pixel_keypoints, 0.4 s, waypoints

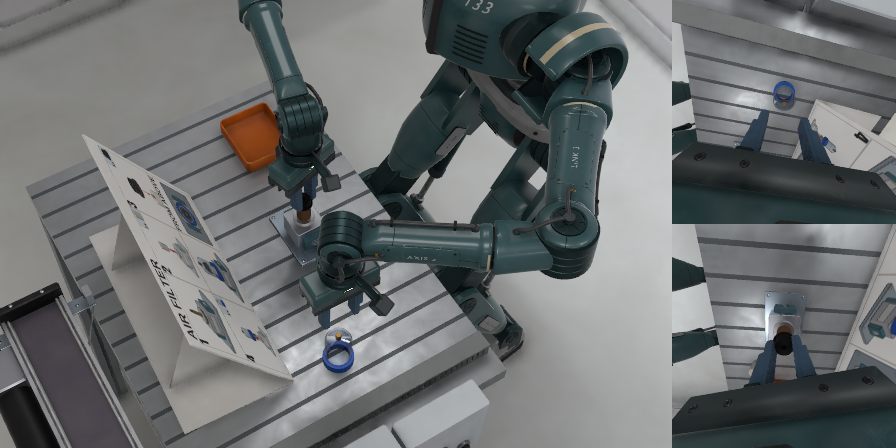R -55 -45 1801, 0 56 83, -67 61 -42, 23. L 5 136 1629, -1 56 83, -86 41 -29, 42. Base. Camera 1575, 0 -56 -83

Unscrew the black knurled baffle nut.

R465392500464448500469470500 L503570500485644500519618500 B500500500
